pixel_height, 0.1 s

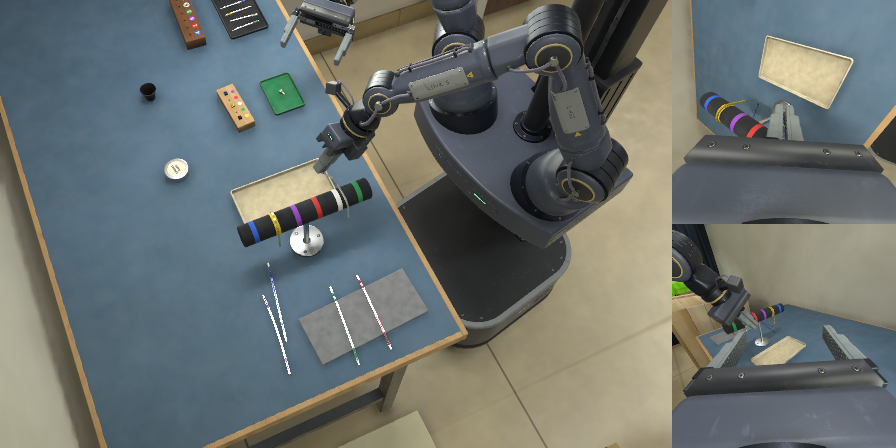R -27 1170 1026, -36 7 -93, -93 -4 35, 110. L -3 1251 788, -51 84 -19, 67 52 53, 3. Camera 1402, 2 89 46, 100 -2 0

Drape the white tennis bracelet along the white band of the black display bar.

R310049233500500500500 L319156192500500500503
